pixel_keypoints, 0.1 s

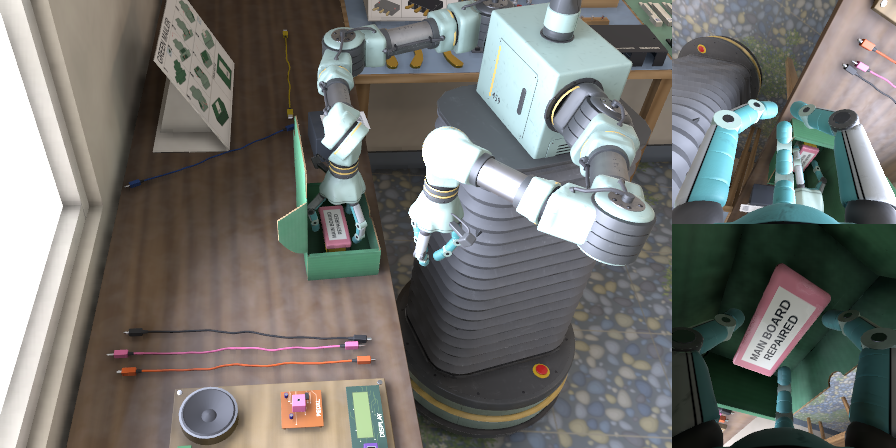R 10 -1 1513, -3 72 69, 99 -8 13, 90, tips 0 -54 147, 45 27 147, -45 27 147. L 173 54 1289, -4 72 69, -53 57 -63, 17, tips 0 17 147, 14 -8 147, -14 -8 146. Base. Camera 1892, 3 -72 -69

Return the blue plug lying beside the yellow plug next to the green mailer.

R506430495480496496527490495t500502500i500501500m500501499 L600471500586552499596532501t500500500i500501500m500500500 B500500500
